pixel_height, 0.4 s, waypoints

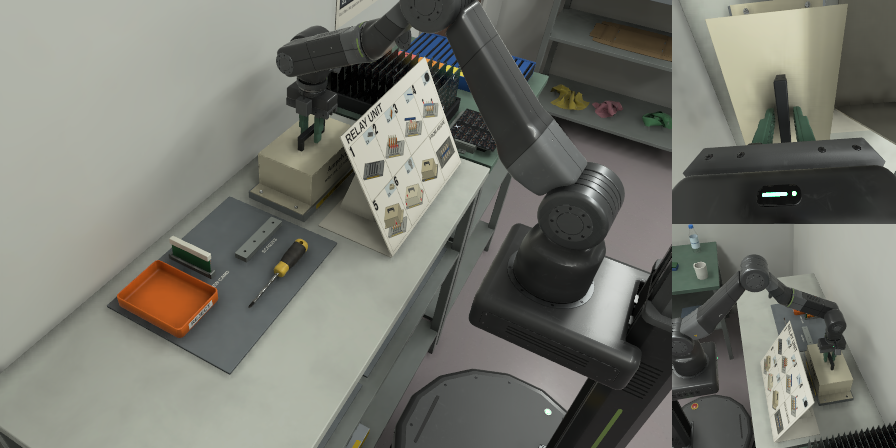R -18 801 1185, 0 100 0, 86 0 -51, 26. Base. Camera 934, 4 68 74, 100 -5 0

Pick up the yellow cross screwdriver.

R310132137500499500516 B500500500
